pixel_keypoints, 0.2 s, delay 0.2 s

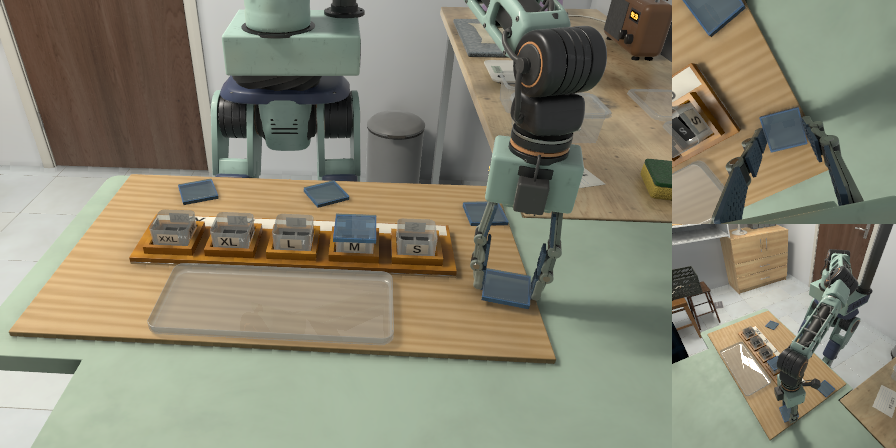R 225 68 706, 0 83 56, 95 17 -25, 58. Base. Camera 492, 0 -83 -56

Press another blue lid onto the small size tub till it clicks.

R668382481627507475681515483 B500500500
